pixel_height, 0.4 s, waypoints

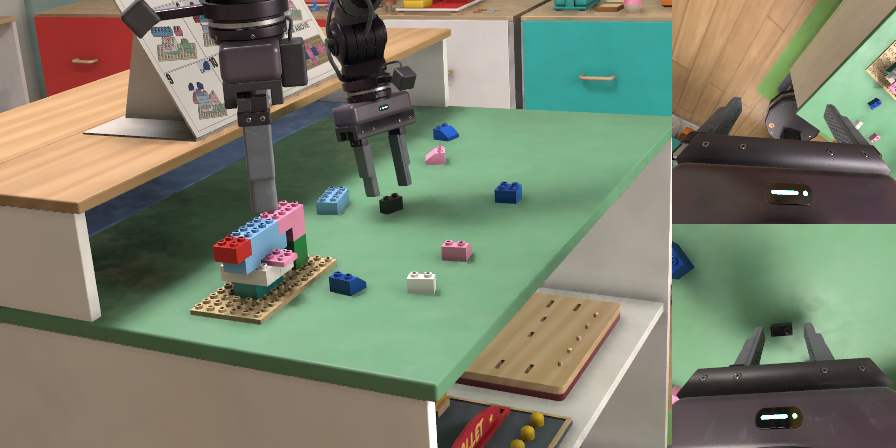R 36 475 1517, 14 98 -16, -75 0 -66, 52. L -84 272 917, 0 100 0, -8 0 100, 110. Base. Camera 519, -3 33 94, 100 8 0

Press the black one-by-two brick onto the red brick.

R388185038500499500500 L262174247500500500500 B500500500
